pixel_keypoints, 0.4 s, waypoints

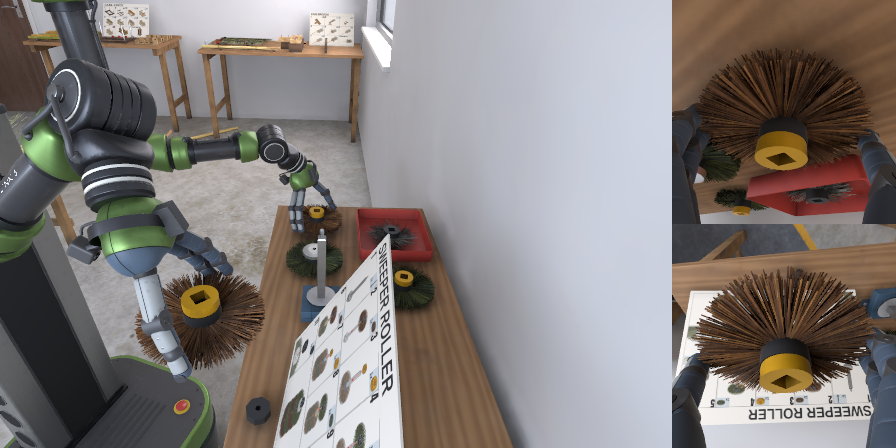R -153 98 446, 35 79 51, -2 -54 84, 126, tips 0 -76 145, 12 75 146, -12 75 146. L -55 -22 1085, 27 91 31, 61 -41 67, 126, tips 0 75 145, 12 -73 145, -12 -74 146. Base. Camera 601, 3 -84 -54

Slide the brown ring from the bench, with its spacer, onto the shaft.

R300504499345703507379568493t500519506i500489504m500483505 L466391353499449362461480354t500480506i500520505m500515505 B500500500
